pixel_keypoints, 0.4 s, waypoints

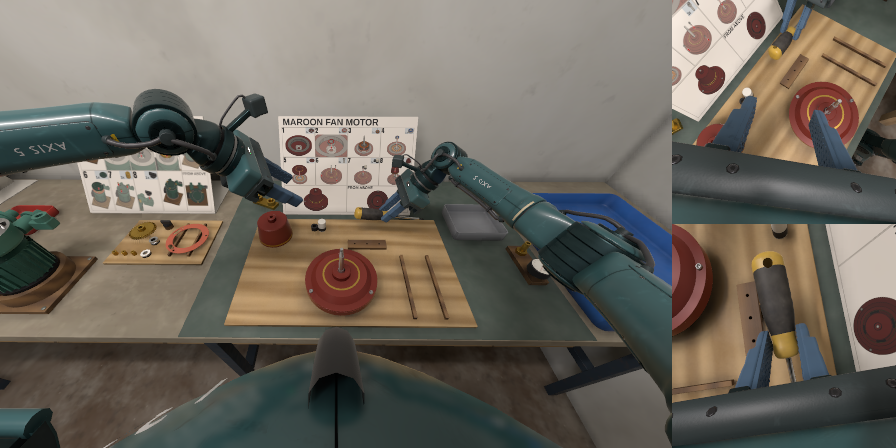R 138 -30 661, -57 57 59, -2 -73 68, 26. L -88 -68 451, 58 27 77, 39 74 -55, 56. Base. Head 0 45. Camera 1337, 0 -71 -70

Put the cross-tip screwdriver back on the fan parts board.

R576452571549500570547489556 L384423495448478523429445514 B500500500
